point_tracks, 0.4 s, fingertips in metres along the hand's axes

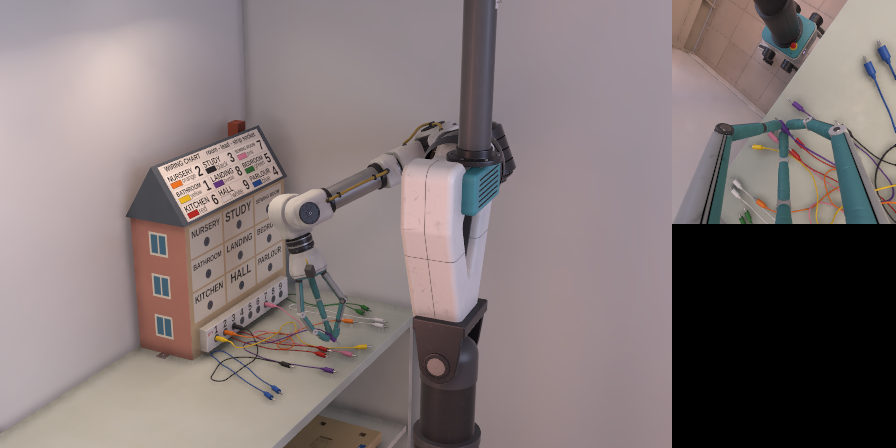R -13 245 2138, 30 94 19, -88 19 44, 8, tips 0 -11 198, 9 5 199, -9 4 199. Base. Camera 1011, -1 -94 -33
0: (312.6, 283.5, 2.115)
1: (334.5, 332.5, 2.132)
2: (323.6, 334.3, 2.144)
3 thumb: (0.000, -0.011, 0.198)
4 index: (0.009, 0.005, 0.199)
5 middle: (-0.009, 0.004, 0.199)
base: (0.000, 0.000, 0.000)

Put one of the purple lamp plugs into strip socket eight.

0: (318.8, 250.1, 2.118)
1: (332.4, 298.6, 2.157)
2: (323.7, 300.4, 2.155)
3 thumb: (0.000, -0.007, 0.196)
4 index: (-0.005, 0.001, 0.193)
5 middle: (0.004, 0.001, 0.194)
